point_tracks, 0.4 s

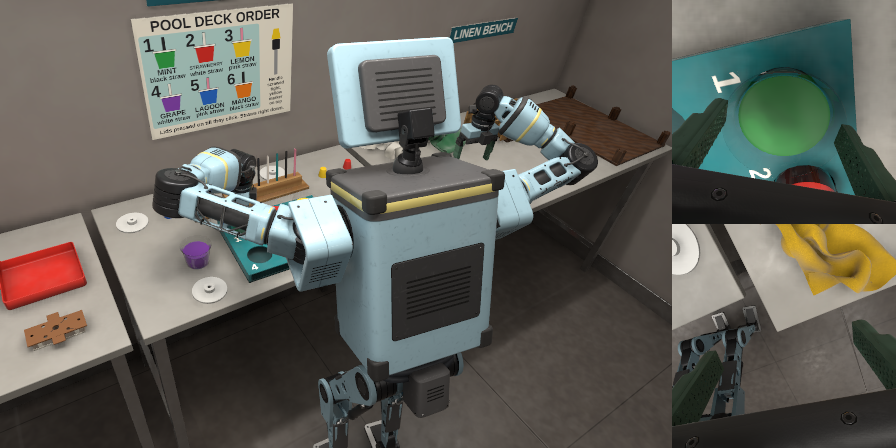R 439 -213 1589, -8 76 64, 92 -19 34, 110. L -296 -18 1554, -9 76 64, -8 -65 76, 92. Base. Camera 1086, 9 -76 -64
0: (480.3, 124.6, 1.512)
1: (453.4, 160.3, 1.567)
2: (486.5, 154.7, 1.611)
10: (240.5, 186.7, 1.477)
11: (243.0, 206.3, 1.596)
12: (240.7, 228.8, 1.512)
base: (0.000, 0.000, 0.000)

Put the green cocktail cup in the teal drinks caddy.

0: (480.4, 124.6, 1.512)
1: (453.4, 160.3, 1.567)
2: (486.6, 154.7, 1.611)
10: (240.4, 187.5, 1.477)
11: (242.8, 208.1, 1.592)
12: (240.7, 228.3, 1.517)
